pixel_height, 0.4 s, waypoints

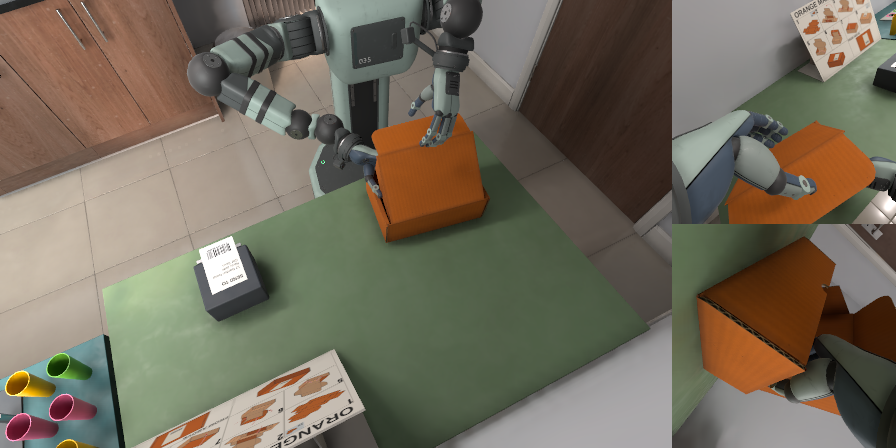R 41 734 514, 11 23 -97, 99 -11 9, 0, tips 14 33 104, 19 43 104, 4 46 104, -10 53 101. L 114 597 572, -46 89 -1, -25 -12 96, 64, tips 12 -1 104, 18 -77 105, 3 -77 105, -11 -78 102. Base. Camera 821, -7 86 51, 100 9 0

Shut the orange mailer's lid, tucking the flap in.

R382192086500500500500t506514494i498488494m500499500r500500500 L410138192503500501501t500500500i500500500m500500500r500500500 B500500500
